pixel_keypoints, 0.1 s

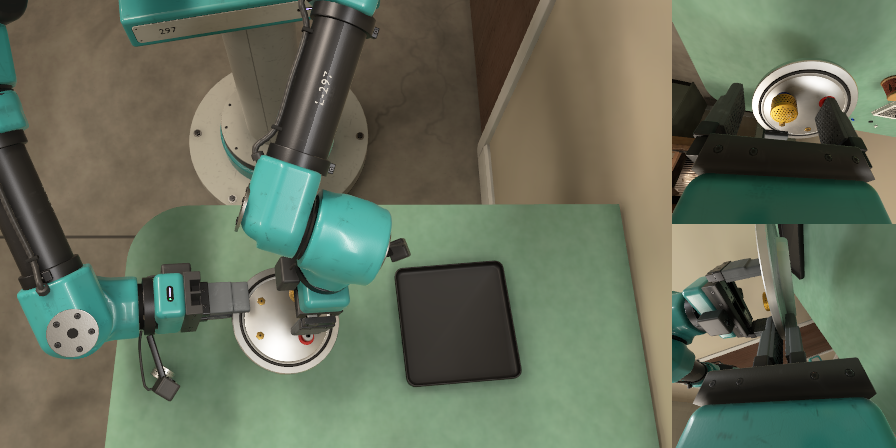R -124 96 817, 95 -3 31, -28 37 89, 8. L -42 84 819, -28 37 89, 13 93 -35, 89. Camera 1769, -1 -35 -94

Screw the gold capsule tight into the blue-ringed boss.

R304621500403607503400614495 L492552500471662499462534501
